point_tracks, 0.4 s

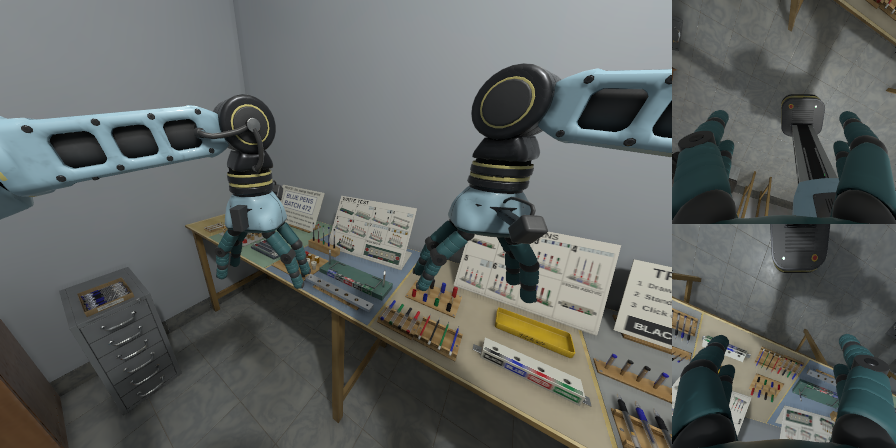R 191 79 320, 0 92 38, -98 -7 17, 112, tips 19 -66 131, 19 66 131, -19 66 131, -19 -66 131. L -121 76 375, 0 92 38, 98 7 -17, 112, tips 19 66 131, 19 -66 131, -19 -66 131, -19 66 131. Base. Head 10 23. Camera 609, 0 -92 -39
0: (490.9, 197.1, 0.274)
1: (520.1, 283.6, 0.309)
2: (420.2, 273.4, 0.331)
3: (0.019, -0.066, 0.131)
4: (0.019, 0.066, 0.131)
5: (-0.019, 0.066, 0.131)
6: (-0.019, -0.066, 0.131)
10: (253.0, 199.5, 0.329)
11: (300.7, 272.7, 0.364)
12: (227.5, 264.6, 0.386)
13: (0.019, 0.066, 0.131)
14: (0.019, -0.066, 0.131)
15: (-0.019, -0.066, 0.131)
16: (-0.019, 0.066, 0.131)
base: (0.000, 0.000, 0.000)
head: (0.182, 0.394)

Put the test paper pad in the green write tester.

0: (492.0, 197.2, 0.274)
1: (520.9, 283.9, 0.309)
2: (420.9, 273.5, 0.331)
10: (253.2, 199.5, 0.329)
11: (300.9, 272.8, 0.364)
12: (227.6, 264.6, 0.386)
base: (0.095, 0.079, -0.081)
